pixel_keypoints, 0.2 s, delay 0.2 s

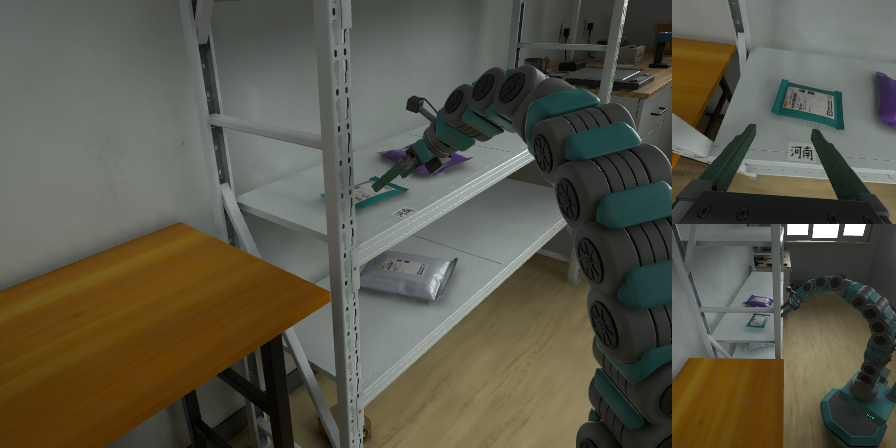R 114 -92 1025, -50 41 76, 68 -36 64, 80. Camera 1244, -5 -90 -42

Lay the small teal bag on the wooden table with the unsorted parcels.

R576370547527419558563403544
